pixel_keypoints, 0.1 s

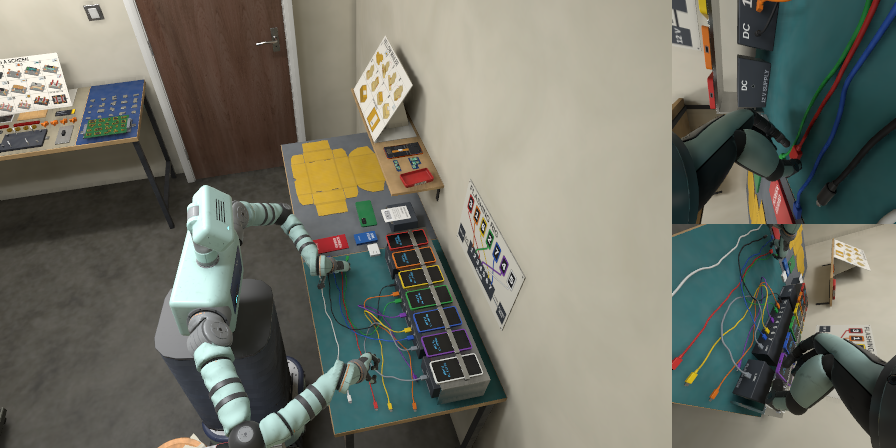R 126 453 1481, 59 61 53, 19 -74 65, 11, tips 15 23 91, 14 56 92, 6 37 63. L 21 184 2001, -6 16 99, -99 13 -8, 11, tips 12 -23 104, 13 -57 105, 5 -36 62. Base. Camera 1635, -3 -67 -75

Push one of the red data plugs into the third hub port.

R518693500539725502541715498t500500500i500499500m500500500 L506569494502572494507571494t501497499i501503499m500500500 B500500500
